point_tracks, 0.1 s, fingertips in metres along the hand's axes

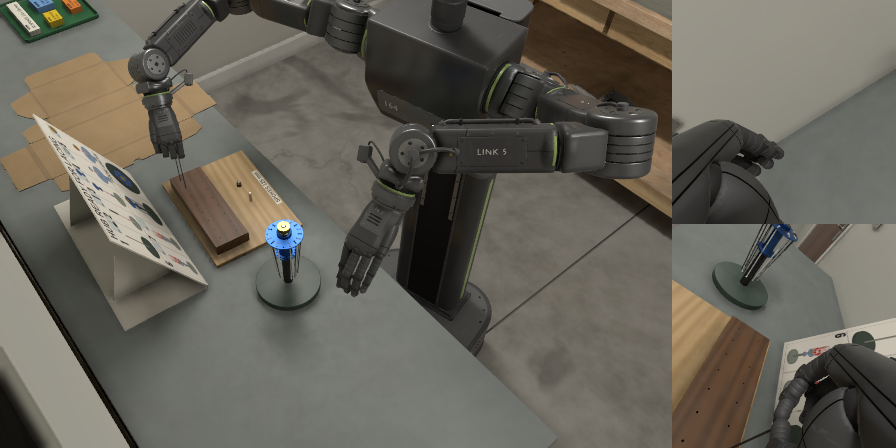R -354 -153 1456, 0 65 76, 33 72 -62, 0, tips 15 32 90, 17 42 91, 5 37 59, -9 34 53, -18 33 48. L 40 61 1012, 0 65 76, 60 -61 52, 81, tips 13 10 103, 18 -89 104, 3 -90 105, -11 -90 102, -24 -88 86. Base. Camera 1155, 0 -65 -76
0: (166.6, 112.7, 1.365)
1: (176.3, 151.7, 1.462)
2: (177.9, 157.5, 1.450)
3 thumb: (0.015, 0.032, 0.090)
4 index: (0.017, 0.042, 0.091)
5 middle: (0.005, 0.037, 0.059)
6 ring: (-0.009, 0.034, 0.053)
7 little: (-0.018, 0.033, 0.048)
10: (363.6, 210.9, 0.921)
11: (379.2, 242.0, 1.039)
12: (341.6, 283.2, 0.986)
13 thumb: (0.013, 0.010, 0.103)
14 index: (0.018, -0.089, 0.104)
15 middle: (0.003, -0.090, 0.105)
16 ring: (-0.011, -0.090, 0.102)
17 little: (-0.024, -0.088, 0.086)
base: (0.000, 0.000, 0.000)

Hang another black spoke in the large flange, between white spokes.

0: (165.7, 109.7, 1.359)
1: (175.5, 149.0, 1.456)
2: (177.1, 154.8, 1.444)
3 thumb: (0.016, 0.040, 0.086)
4 index: (0.017, 0.035, 0.086)
5 middle: (0.005, 0.037, 0.056)
6 ring: (-0.009, 0.034, 0.051)
7 little: (-0.017, 0.033, 0.047)
10: (363.8, 210.9, 0.921)
11: (379.3, 242.0, 1.039)
12: (341.7, 283.2, 0.986)
